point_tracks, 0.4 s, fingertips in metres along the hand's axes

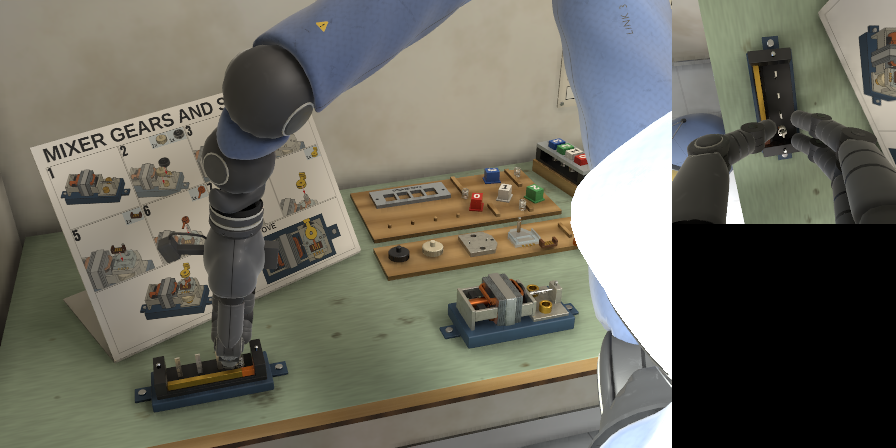R -131 146 967, -11 82 56, -5 -57 82, 17, tips 0 -21 177, 15 17 177, -15 21 178. Base. Camera 662, -5 -87 -50
0: (233.1, 263.8, 0.900)
1: (228.7, 350.6, 0.952)
2: (230.5, 329.9, 0.983)
3 thumb: (0.000, -0.021, 0.177)
4 index: (0.015, 0.017, 0.177)
5 middle: (-0.015, 0.021, 0.178)
base: (0.000, 0.000, 0.000)

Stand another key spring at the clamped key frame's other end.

0: (231.8, 256.1, 0.895)
1: (227.5, 344.0, 0.947)
2: (229.3, 323.0, 0.978)
3 thumb: (0.000, -0.022, 0.176)
4 index: (0.015, 0.020, 0.178)
5 middle: (-0.015, 0.020, 0.178)
